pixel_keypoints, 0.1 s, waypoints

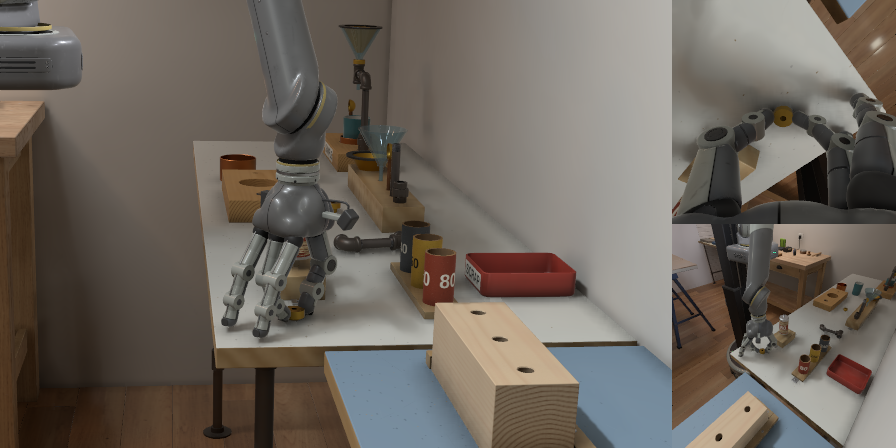R -59 111 1576, -3 97 24, -66 16 -73, 23, tips 0 -26 176, 30 95 177, 0 21 178, -30 95 176. Camera 1330, 3 -97 -24

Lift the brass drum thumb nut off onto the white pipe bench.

R460491500465610497450618503t500501500i500500499m500498499r500500500
